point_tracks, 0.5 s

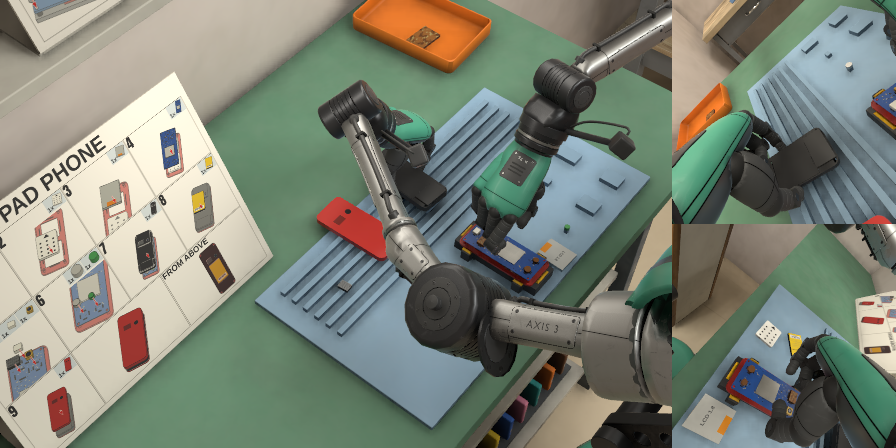R 234 19 1426, 1 63 77, -65 60 -48, 20, tips 17 23 107, 17 71 107, 6 44 74, -10 40 66, -21 39 59. L 103 -70 1526, 1 64 77, -70 55 -45, 31, tips 15 -14 124, 14 -76 125, 7 -45 63, -10 -43 56, -22 -42 51. Base. Camera 1180, -1 -63 -78
0: (519.4, 177.7, 1.333)
1: (516.6, 228.0, 1.436)
2: (499.9, 245.7, 1.417)
3: (0.017, 0.023, 0.107)
4: (0.017, 0.071, 0.107)
5: (0.006, 0.044, 0.074)
6: (-0.010, 0.040, 0.066)
7: (-0.021, 0.039, 0.059)
10: (409.9, 114.9, 1.434)
11: (394.2, 183.9, 1.514)
12: (417.8, 165.1, 1.537)
13: (0.015, -0.014, 0.124)
14: (0.014, -0.076, 0.125)
15: (0.007, -0.045, 0.063)
16: (-0.010, -0.043, 0.056)
17: (-0.022, -0.042, 0.051)
base: (0.000, 0.000, 0.000)

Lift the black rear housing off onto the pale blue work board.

0: (518.2, 185.2, 1.341)
1: (515.0, 234.5, 1.444)
2: (498.5, 252.3, 1.424)
5: (0.006, 0.044, 0.075)
6: (-0.010, 0.040, 0.067)
10: (410.4, 120.8, 1.441)
11: (393.2, 189.3, 1.521)
12: (418.2, 169.3, 1.546)
13: (0.014, -0.012, 0.124)
14: (0.014, -0.079, 0.125)
